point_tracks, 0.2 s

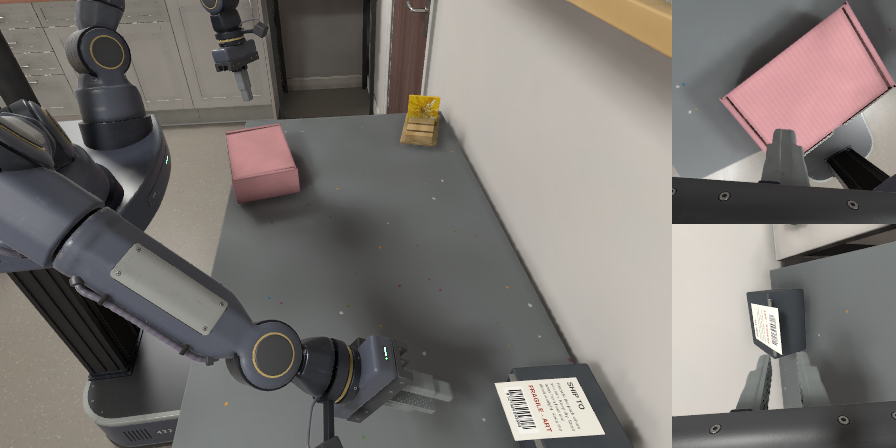R 119 213 511, 88 34 34, -48 68 56, 24. L -223 -322 1043, 16 83 53, -44 54 -72, 0. Base. Camera 629, -3 -75 -66
0: (347.3, 374.5, 0.471)
1: (443.0, 387.7, 0.499)
2: (421.3, 403.6, 0.524)
10: (232.1, 43.8, 0.980)
11: (243.8, 95.8, 1.036)
12: (248.5, 93.3, 1.051)
base: (0.000, 0.000, 0.000)

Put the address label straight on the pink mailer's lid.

0: (346.2, 373.9, 0.470)
1: (442.1, 387.2, 0.499)
2: (420.6, 403.2, 0.523)
10: (231.7, 43.7, 0.981)
11: (243.4, 95.7, 1.036)
12: (248.3, 93.1, 1.051)
base: (0.009, -0.022, 0.051)
